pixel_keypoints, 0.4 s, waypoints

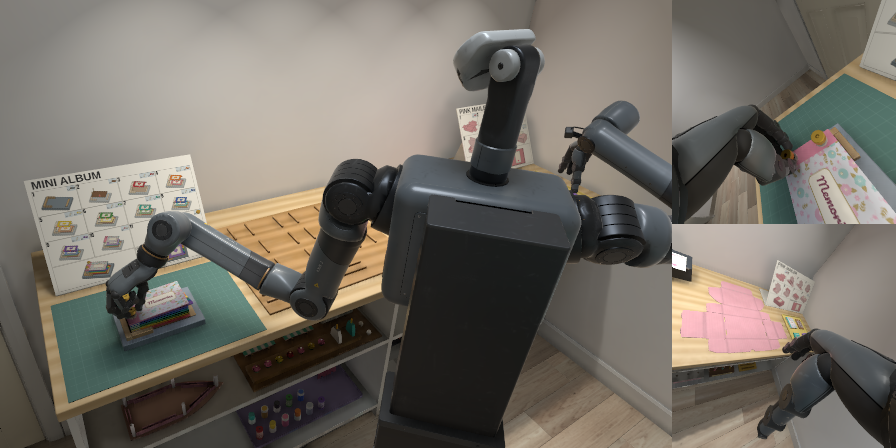R 618 -121 1246, -7 85 52, 21 -50 84, 96, tips 17 -13 122, 29 106 123, 6 107 125, -18 107 121. L -468 192 1079, -7 85 53, 82 -25 51, 12, tips 17 -32 123, 25 -61 125, 6 -59 124, -14 -43 56. Base. Camera 847, 7 -85 -52

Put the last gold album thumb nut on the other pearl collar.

R747366500 L288562501300627491293623510t500491497i500505499m500504499r500500500 B500500500
